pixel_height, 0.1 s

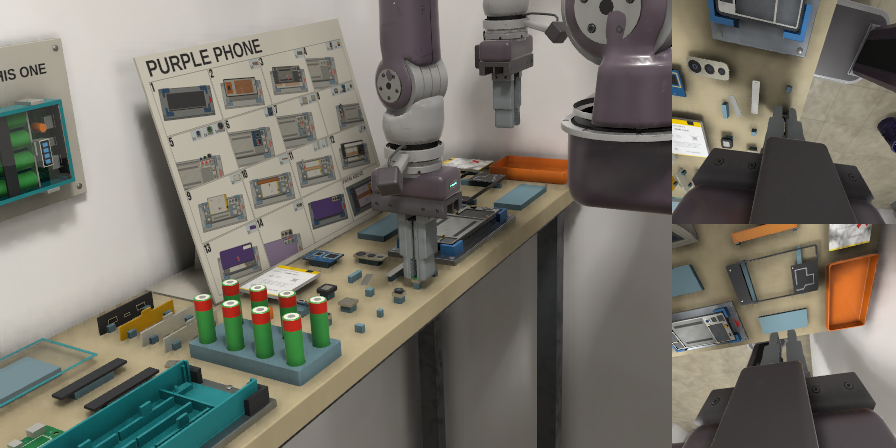R 246 266 1288, 0 100 -1, 56 0 83, 12. L 73 368 945, 0 100 0, 83 0 -55, 7. Base. Camera 394, -2 31 95, 100 7 0

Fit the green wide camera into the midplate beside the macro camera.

R507117127 L418265027500500500493 B500500500
